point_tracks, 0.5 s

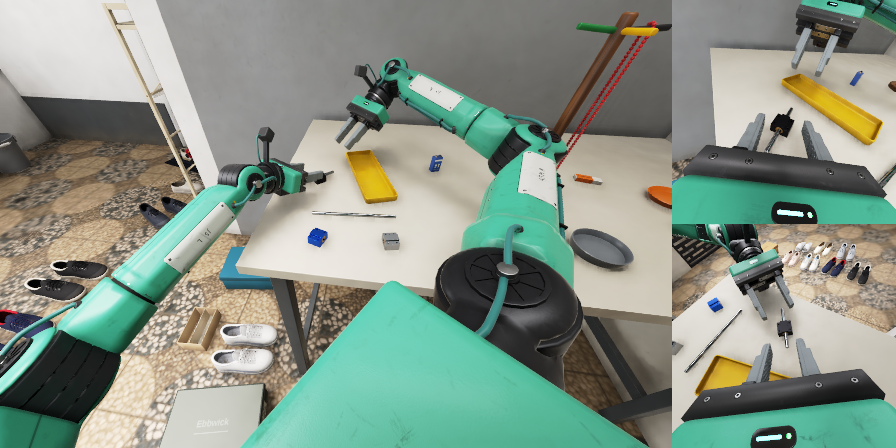R 23 -226 690, -64 76 12, -56 -57 60, 36. L -70 -140 667, 56 -27 78, 80 41 -43, 55. Camera 403, 0 -73 -69
0: (372.4, 104.6, 0.676)
1: (349.4, 144.1, 0.673)
2: (337.5, 136.5, 0.706)
10: (274.4, 175.7, 0.573)
11: (319.4, 174.6, 0.651)
12: (297.8, 165.5, 0.683)

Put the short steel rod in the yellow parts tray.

0: (368.9, 111.2, 0.682)
1: (346.1, 150.4, 0.679)
2: (334.5, 142.5, 0.712)
10: (280.5, 179.9, 0.604)
11: (323.8, 179.4, 0.679)
12: (303.7, 169.8, 0.713)
